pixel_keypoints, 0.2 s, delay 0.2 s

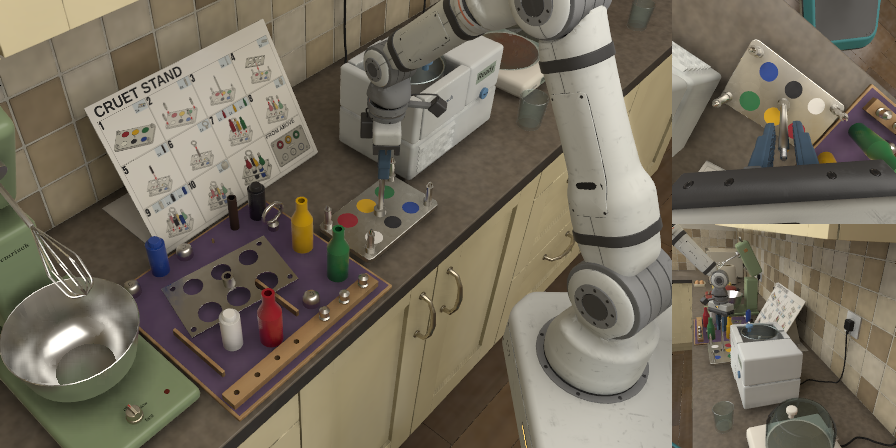R 88 -104 1349, 0 71 70, -3 70 -71, 20. Base. Camera 1011, 1 -71 -70

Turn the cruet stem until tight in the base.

R550335500537408496554421504 B500500500
